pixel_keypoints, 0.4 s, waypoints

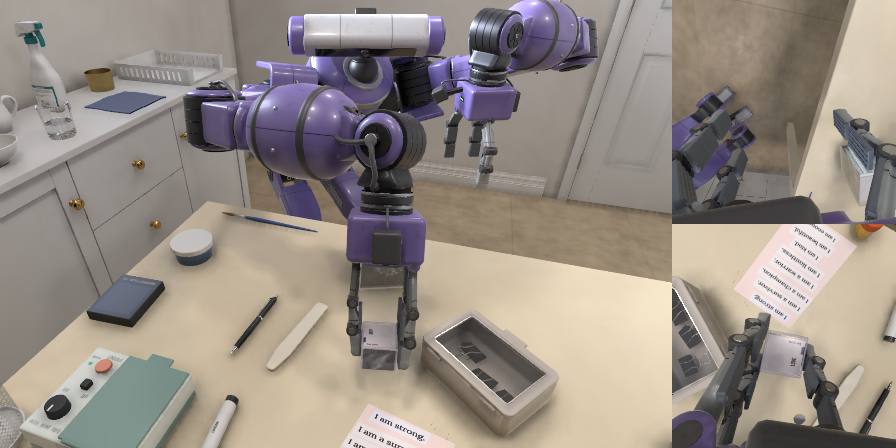R 55 147 550, -3 99 17, -100 -5 8, 44. L 270 -116 861, 0 83 55, 7 55 -83, 112. Camera 1274, 0 -83 -55

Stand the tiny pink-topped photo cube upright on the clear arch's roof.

R548516482566657483519653483 L644324500645435500623392500
